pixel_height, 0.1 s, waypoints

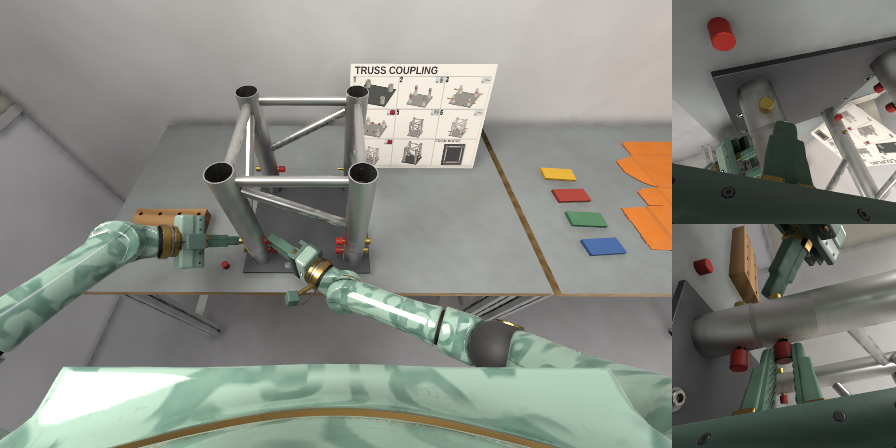R -148 545 303, -81 -1 59, 0 -100 0, 17. L -247 545 306, 70 62 37, 0 -51 86, 0. Base. Head 0 57. Camera 636, 0 84 54, 100 0 0

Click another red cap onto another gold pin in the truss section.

R274241092501498499483 L232240093500500497500 B500501500 E502499
